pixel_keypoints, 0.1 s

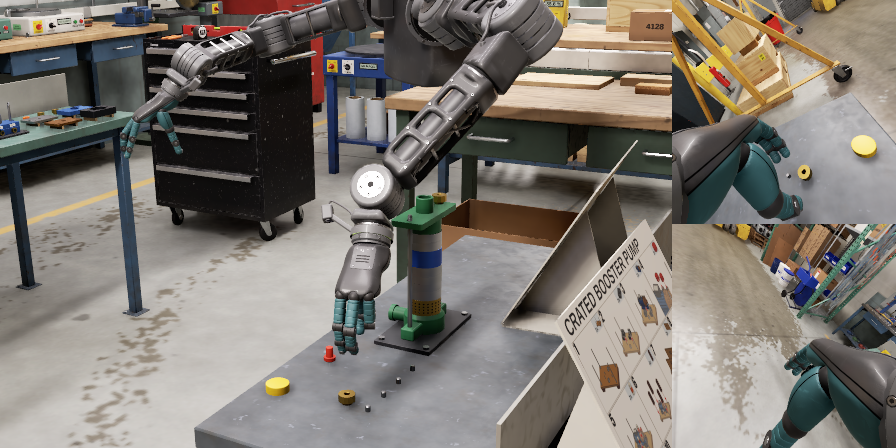R -425 -169 2101, 2 95 30, -97 9 -21, 96, tips 15 -12 123, 21 106 124, 4 106 125, -13 107 122. L 27 168 1359, 3 95 30, 27 -30 92, 52, tips 15 -13 124, 24 -80 125, 7 -81 125, -10 -40 66. Base. Camera 663, -2 -95 -30

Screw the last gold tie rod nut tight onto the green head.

R313313500 L510601493520696494503728492t500500500i500500500m500500500r500500499 B500500500
